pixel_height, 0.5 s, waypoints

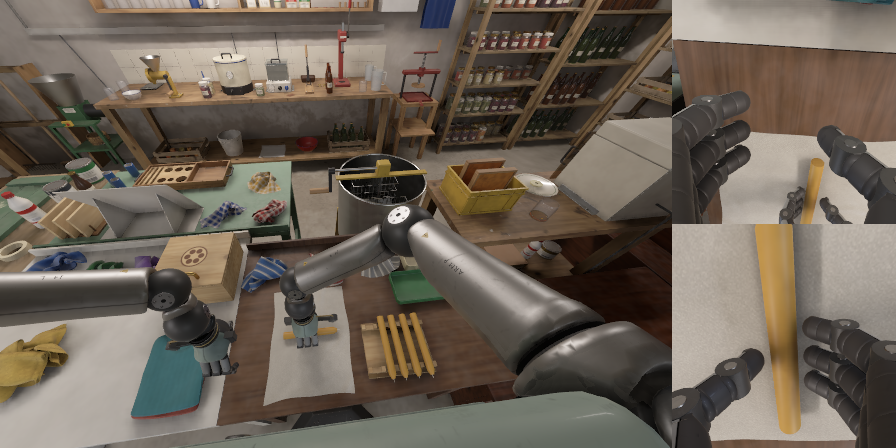R -90 787 252, 1 100 3, 12 2 -99, 28, tips 0 -24 145, 23 22 146, 0 22 146, -23 22 146. L -291 682 166, 0 100 0, -10 0 99, 49, tips 0 34 145, 23 -33 147, 0 -33 147, -23 -33 147. Base. Camera 816, 0 73 69, 100 0 0

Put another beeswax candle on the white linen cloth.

R316328067502525498501t500500500i500501500m500500500r500500500 L228351133500500500501t500500500i500500500m500500500r500500500 B500500500
